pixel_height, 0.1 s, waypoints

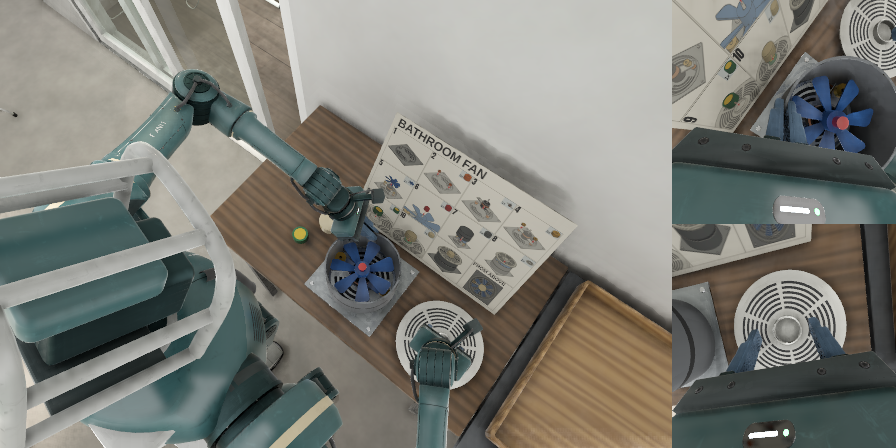R 194 982 134, 26 90 34, 79 0 -61, 67. L 48 956 372, 49 86 -15, -27 -2 -96, 4. Base. Camera 1051, -3 92 38, 100 4 0

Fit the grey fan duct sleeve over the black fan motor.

R442340070 L370233096501499500513 B500500500
